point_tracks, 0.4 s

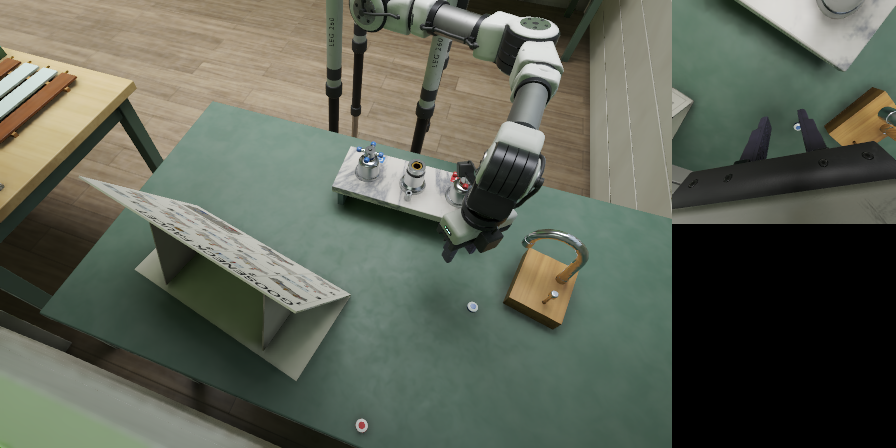R 226 49 685, -1 53 85, 92 -32 21, 38. Base. Camera 719, 0 -54 -84
0: (480.1, 213.4, 0.584)
1: (444.6, 255.1, 0.679)
2: (471.7, 244.5, 0.691)
base: (0.000, 0.000, 0.000)

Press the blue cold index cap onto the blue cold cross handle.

0: (503.0, 263.7, 0.595)
1: (465.0, 297.9, 0.690)
2: (491.6, 287.0, 0.702)
